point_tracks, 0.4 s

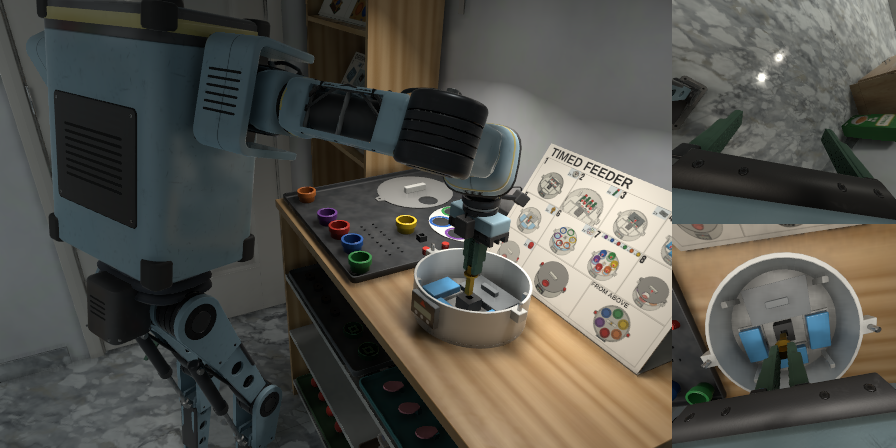R 267 81 994, 1 89 46, 49 39 -78, 11. L -593 350 1471, -49 87 0, -87 -49 7, 110. Base. Camera 1454, -1 -88 -47
0: (478.9, 209.2, 0.939)
1: (466.3, 261.0, 1.006)
2: (477.5, 268.4, 0.982)
10: (149.8, 308.0, 1.470)
11: (110.5, 332.9, 1.475)
12: (148.5, 355.7, 1.466)
base: (0.000, 0.000, 0.000)

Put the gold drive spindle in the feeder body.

0: (478.8, 210.2, 0.940)
1: (466.7, 262.2, 1.006)
2: (476.8, 268.9, 0.984)
10: (149.7, 308.1, 1.470)
11: (110.5, 333.0, 1.475)
12: (148.4, 355.7, 1.466)
